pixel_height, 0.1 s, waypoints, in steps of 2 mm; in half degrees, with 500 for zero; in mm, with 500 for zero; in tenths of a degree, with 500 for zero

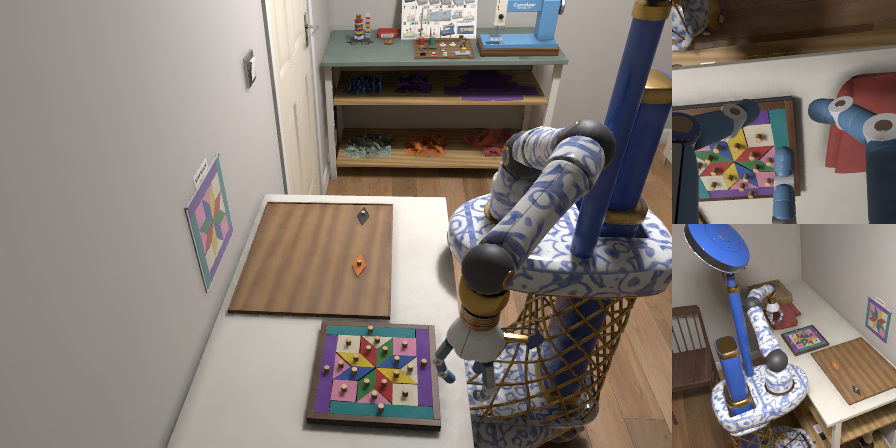R 195 767 588, -1 100 0, -66 0 -75, 44, tips 0 -30 146, 26 15 146, -26 15 146. Base. Camera 1717, -3 59 81, 100 5 0

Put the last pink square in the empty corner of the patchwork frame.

R470378474500501499499t500500500i500500500m500500500 B500500500
